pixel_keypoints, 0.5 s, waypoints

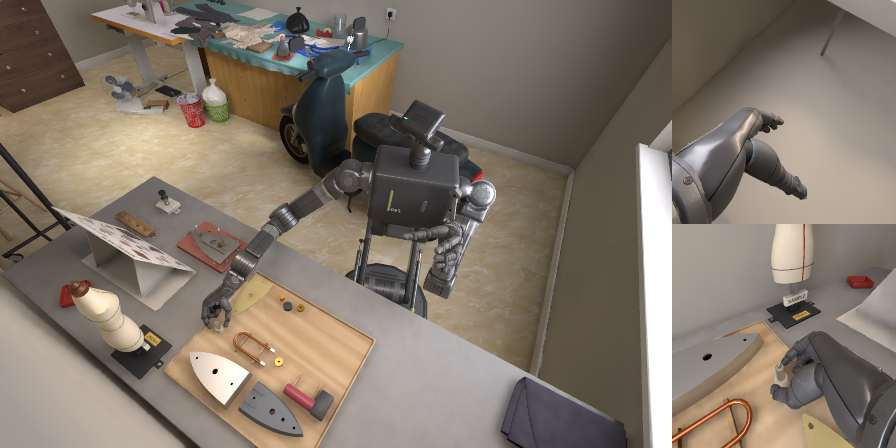R -391 332 1094, 6 98 17, -99 8 -11, 21, tips 15 22 124, 15 72 125, 7 43 74, -10 40 66, -22 39 59. L 195 46 751, -91 14 -38, -40 -26 88, 96, tips 15 12 123, 21 -106 124, 4 -106 125, -13 -107 122, -28 -104 102. Base. Camera 1088, 3 -67 -74

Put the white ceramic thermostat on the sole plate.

R378601511387651510378652511t500505500i500496500m500500500r500500500l500500499 L625517500569517500601541500 B500500500
